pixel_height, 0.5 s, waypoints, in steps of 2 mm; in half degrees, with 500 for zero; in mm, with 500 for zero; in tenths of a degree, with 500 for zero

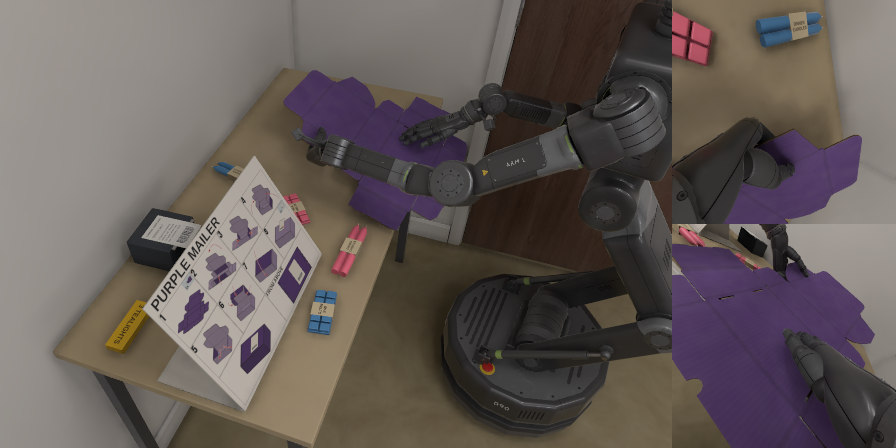R 302 1000 1278, -19 98 -6, -98 -19 3, 31, tips 56 104 75, 27 143 97, 4 155 99, -18 145 96, -40 123 85. L -38 890 1218, 5 2 100, 46 -89 -1, 0, tips 15 -37 125, 21 -50 126, 4 -53 124, -13 -49 122, -27 -50 109. Base. Camera 1769, 1 71 70, 100 -1 0

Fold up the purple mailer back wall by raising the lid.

R433162366500500499489i500500500m500499503r500500501l500500500 L318131442502502509500t501489497i500502499m500499500r501504499l500500500
